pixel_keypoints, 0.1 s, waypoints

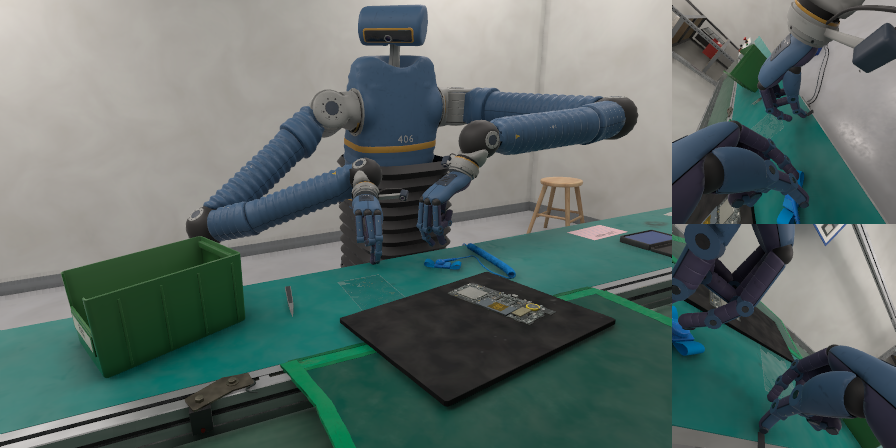R 84 74 943, 2 99 -12, -8 -12 -99, 4, tips 14 26 144, 23 57 142, 0 35 83, -12 31 71. L 228 34 948, 5 96 28, 87 -17 45, 2, tips 15 -28 144, 19 -55 143, 3 -34 82, -8 -32 70. Camera 358, -5 -96 -28

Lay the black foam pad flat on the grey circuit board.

R535471500536550504536550497t498491499i500500500m500500500r500500500 L601443500605520501595523498t500500500i502499500m500500500r498500500
